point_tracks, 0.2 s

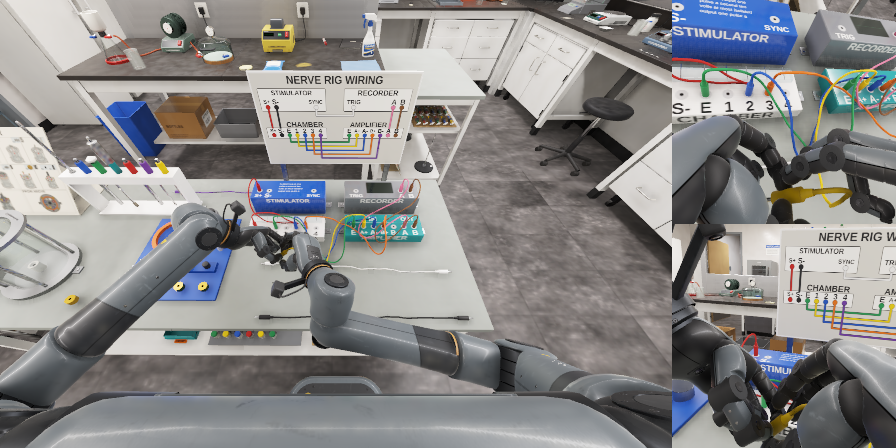R -128 74 586, -60 25 76, 7 -93 36, 27, tips 17 25 123, 26 69 124, 6 68 125, -13 40 66. L -137 85 607, 69 69 21, -3 33 -95, 0, tips 17 -34 107, 25 -55 109, 6 -45 63, -14 -43 57. Base. Head 0 52. Camera 663, 0 -62 -79
0: (308.8, 243.9, 0.495)
1: (283.0, 261.8, 0.578)
2: (285.7, 243.5, 0.595)
3: (0.017, 0.025, 0.123)
4: (0.026, 0.069, 0.124)
5: (0.006, 0.068, 0.125)
6: (-0.013, 0.040, 0.066)
10: (246.8, 224.2, 0.581)
11: (281.4, 257.5, 0.598)
12: (283.3, 254.0, 0.617)
13: (0.017, -0.034, 0.107)
14: (0.025, -0.055, 0.109)
15: (0.006, -0.045, 0.063)
16: (-0.014, -0.043, 0.057)
base: (0.000, 0.000, 0.000)
head: (0.000, 0.907)

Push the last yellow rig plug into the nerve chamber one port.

0: (308.7, 243.9, 0.495)
1: (283.2, 260.0, 0.579)
2: (285.4, 245.1, 0.593)
3: (0.017, 0.030, 0.123)
4: (0.026, 0.065, 0.124)
5: (0.006, 0.063, 0.125)
6: (-0.013, 0.040, 0.067)
10: (246.9, 224.2, 0.582)
11: (281.5, 257.5, 0.598)
12: (283.4, 254.0, 0.617)
13: (0.020, -0.044, 0.103)
14: (0.024, -0.046, 0.104)
16: (-0.013, -0.043, 0.057)
